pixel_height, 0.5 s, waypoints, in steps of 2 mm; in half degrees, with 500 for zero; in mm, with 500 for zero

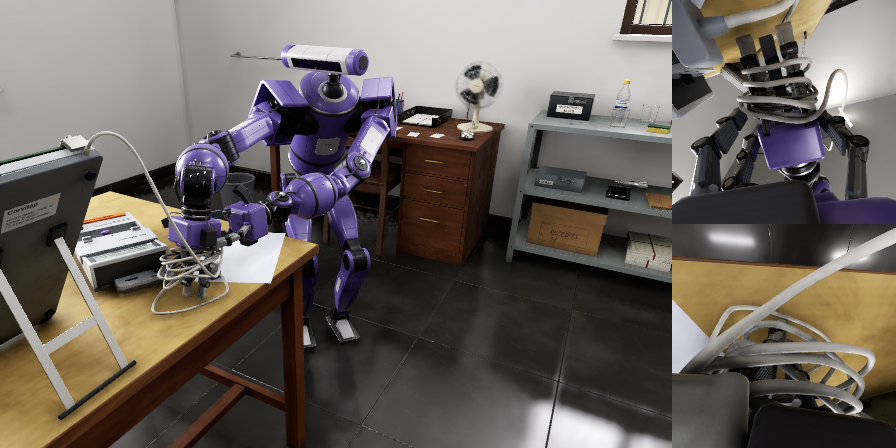R -327 586 967, -11 97 -22, -62 -24 -75, 6. L -300 485 1016, -61 2 -79, 79 -10 -61, 97. Camera 1376, 0 40 92, 100 -1 0

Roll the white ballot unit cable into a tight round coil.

R192284400498499499501 L203239445503501501498
